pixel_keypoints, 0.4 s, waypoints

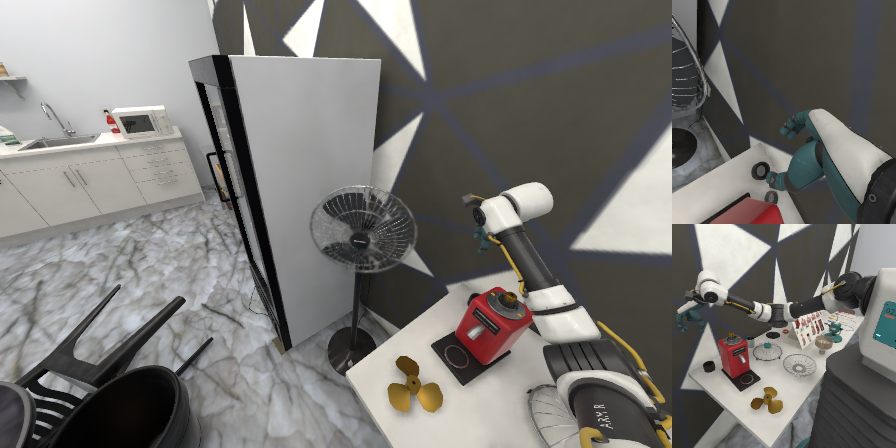R 437 56 676, 0 82 57, 42 -51 75, 62, tips 15 8 124, 24 85 125, 7 85 125, -10 40 66, -21 39 59. Base. Camera 725, 0 -82 -57

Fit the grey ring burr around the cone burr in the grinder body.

R665476490652540491646517487t500500500i500500500m500500500r500500500l500501499 B500500500
